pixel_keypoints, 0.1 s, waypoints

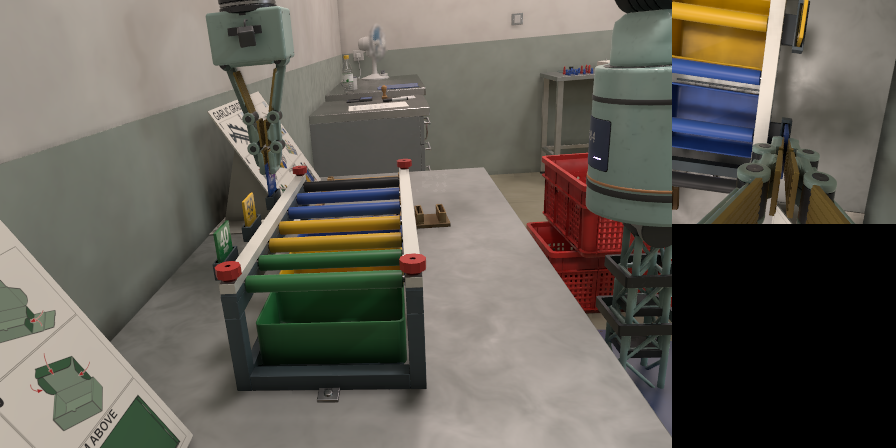R -116 -110 907, 9 94 33, -99 5 12, 3. Base. Camera 372, -9 -94 -32

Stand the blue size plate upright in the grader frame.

R424307504439413505429413504 B500500500
